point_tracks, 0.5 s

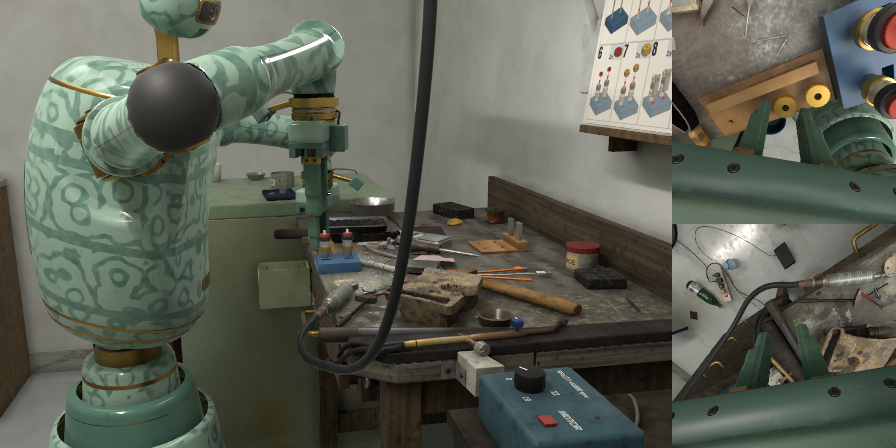R -27 -28 951, 3 98 22, 21 -22 95, 28. L -36 39 1412, 2 97 24, -45 22 -87, 29. Base. Camera 376, -2 -98 -22
0: (313.5, 119.0, 0.925)
1: (312.3, 206.8, 0.928)
2: (320.1, 200.5, 0.974)
10: (316.8, 185.7, 1.383)
11: (312.7, 244.1, 1.391)
12: (323.5, 238.5, 1.433)
base: (0.000, 0.000, 0.000)

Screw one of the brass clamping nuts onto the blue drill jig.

10: (316.8, 189.6, 1.386)
11: (314.3, 247.1, 1.399)
12: (322.0, 243.0, 1.429)
